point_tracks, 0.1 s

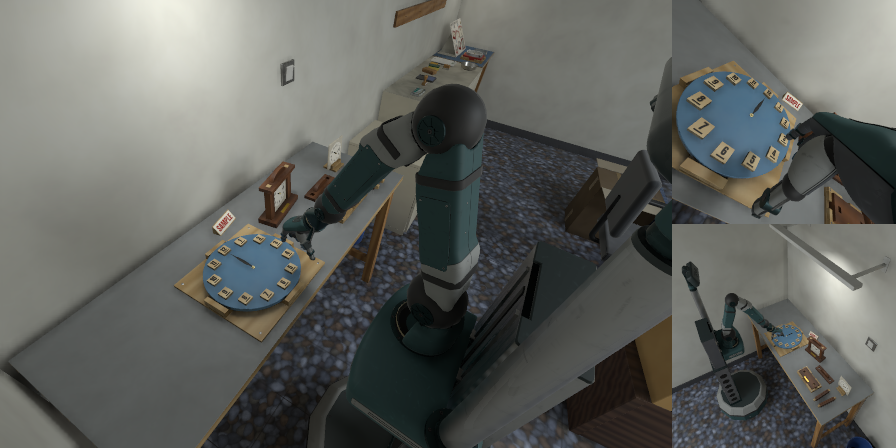R -110 69 932, 1 71 70, -79 -43 44, 66, tips 15 -6 125, 16 106 124, 7 43 74. Base. Camera 847, 9 -73 -68
0: (293.1, 216.9, 0.848)
1: (308.3, 253.6, 0.913)
2: (286.6, 240.1, 0.951)
3: (0.015, -0.006, 0.125)
4: (0.016, 0.106, 0.124)
5: (0.007, 0.043, 0.074)
base: (0.000, 0.000, 0.000)

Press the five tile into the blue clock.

0: (297.4, 209.3, 0.838)
1: (307.5, 248.9, 0.900)
2: (288.6, 233.2, 0.940)
4: (0.015, 0.100, 0.125)
